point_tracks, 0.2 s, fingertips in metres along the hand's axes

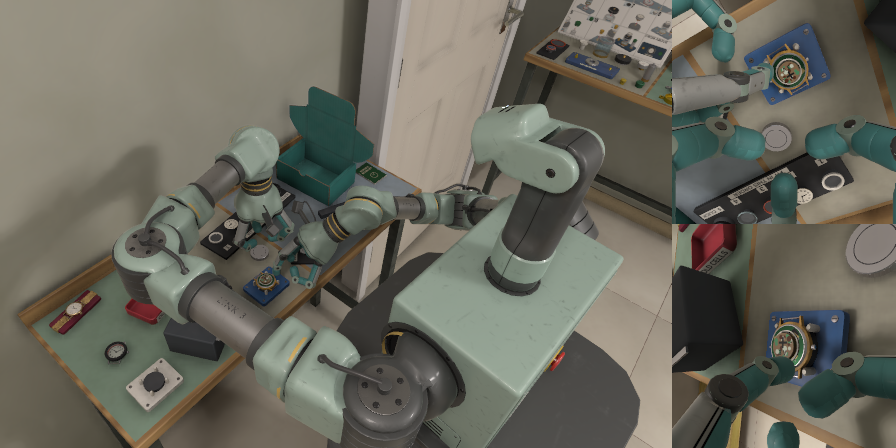R -125 101 1088, -77 57 30, 58 42 70, 9, tips 0 0 147, 17 9 109, -17 9 108. L -157 31 1046, -5 69 72, -59 56 -58, 29, tips 0 24 132, 19 -11 132, -19 -11 132. Base. Camera 918, 5 -69 -72
0: (319.7, 238.7, 1.052)
1: (273.5, 266.9, 1.078)
2: (282.4, 271.7, 1.098)
3 thumb: (0.000, 0.000, 0.147)
4 index: (0.017, 0.009, 0.109)
5 middle: (-0.017, 0.009, 0.108)
10: (256.6, 196.2, 0.960)
11: (252.2, 244.7, 1.032)
12: (268.1, 231.0, 1.061)
13 thumb: (0.000, 0.024, 0.132)
14 index: (0.019, -0.011, 0.132)
15 middle: (-0.019, -0.011, 0.132)
base: (0.000, 0.000, 0.000)

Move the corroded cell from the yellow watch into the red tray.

0: (317.9, 241.8, 1.058)
1: (272.0, 269.8, 1.083)
2: (280.9, 274.5, 1.104)
4 index: (0.017, 0.009, 0.108)
10: (257.6, 198.6, 0.945)
11: (249.9, 245.6, 1.021)
12: (271.8, 236.1, 1.042)
14 index: (0.020, -0.011, 0.132)
15 middle: (-0.020, -0.011, 0.132)
